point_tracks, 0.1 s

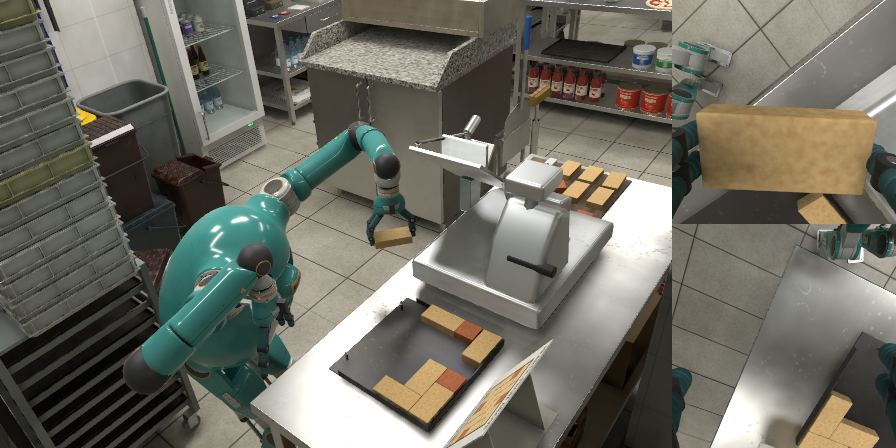R -134 266 1300, 12 82 56, 25 -57 79, 126, tips 0 -75 146, 12 74 147, -12 74 147. L 165 34 1730, 11 82 56, 99 -16 4, 105, tips 0 62 146, 12 -60 147, -12 -60 147. Base. Camera 1190, -12 -82 -56
0: (264.9, 302.5, 1.233)
1: (263.5, 368.0, 1.243)
2: (285.1, 319.9, 1.358)
3: (0.000, -0.075, 0.146)
4: (0.012, 0.074, 0.147)
5: (-0.012, 0.074, 0.147)
10: (388.3, 200.2, 1.663)
11: (411.5, 231.0, 1.732)
12: (370.0, 237.9, 1.728)
13: (0.000, 0.062, 0.146)
14: (0.012, -0.060, 0.147)
15: (-0.012, -0.060, 0.147)
base: (0.000, 0.000, 0.000)

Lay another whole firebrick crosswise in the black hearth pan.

0: (264.9, 302.8, 1.233)
1: (263.5, 368.3, 1.243)
2: (285.1, 320.1, 1.358)
10: (394.8, 212.8, 1.621)
11: (416.4, 246.2, 1.682)
12: (378.0, 248.9, 1.692)
13: (0.000, 0.035, 0.147)
14: (0.012, -0.037, 0.149)
15: (-0.012, -0.038, 0.148)
